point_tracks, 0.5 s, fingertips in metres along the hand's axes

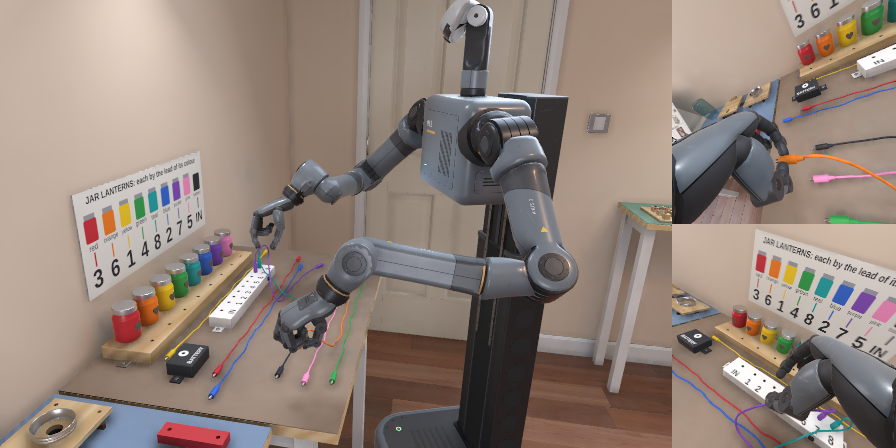R -189 52 1271, -8 100 -3, -100 -8 0, 13, tips 24 26 124, 25 66 125, 6 44 75, -13 40 66. L -71 244 925, -2 92 39, 98 -7 20, 0, tips 16 -34 107, 25 -56 109, 6 -45 63, -14 -43 56. Base. Camera 617, 1 -95 -31
0: (268.5, 198.0, 1.275)
1: (270.7, 243.0, 1.272)
2: (258.4, 242.0, 1.271)
3 thumb: (0.024, 0.026, 0.124)
4 index: (0.025, 0.066, 0.125)
5 middle: (0.006, 0.044, 0.075)
6 ring: (-0.013, 0.040, 0.066)
10: (297.5, 295.0, 0.878)
11: (303.6, 347.2, 0.927)
12: (293.4, 348.5, 0.923)
13 thumb: (0.016, -0.034, 0.107)
14 index: (0.025, -0.056, 0.109)
15 middle: (0.006, -0.045, 0.063)
16 ring: (-0.014, -0.043, 0.056)
base: (0.000, 0.000, 0.000)

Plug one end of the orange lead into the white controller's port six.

0: (279.8, 208.1, 1.199)
1: (280.7, 254.0, 1.157)
2: (267.2, 252.9, 1.157)
4 index: (0.025, 0.067, 0.125)
10: (283.1, 275.8, 0.928)
11: (291.4, 310.6, 1.014)
12: (282.3, 313.0, 1.009)
13 thumb: (0.018, -0.042, 0.104)
14 index: (0.024, -0.049, 0.105)
15 middle: (0.006, -0.045, 0.064)
16 ring: (-0.013, -0.043, 0.056)
